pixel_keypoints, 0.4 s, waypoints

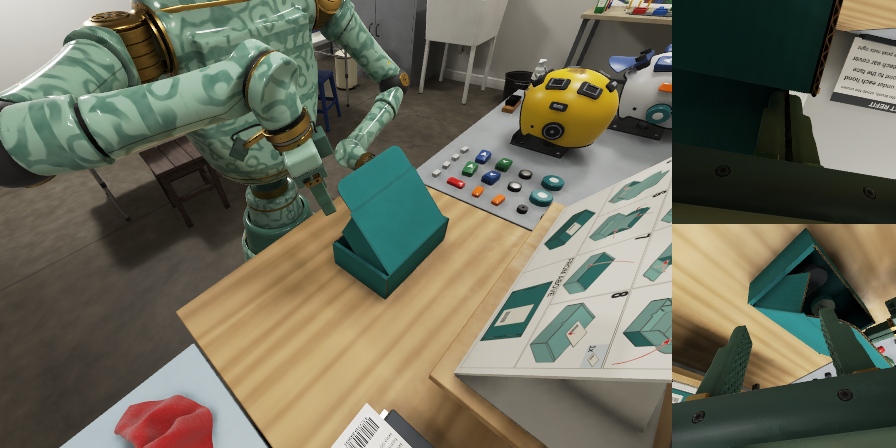R -22 -50 534, 33 62 71, -26 -66 70, 60. L 180 -79 770, 69 57 -44, 72 -53 44, 2. Base. Camera 591, -7 -72 -69

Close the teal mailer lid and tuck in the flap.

R540346540549453576511404544 L535417500572450499569455504 B500500500
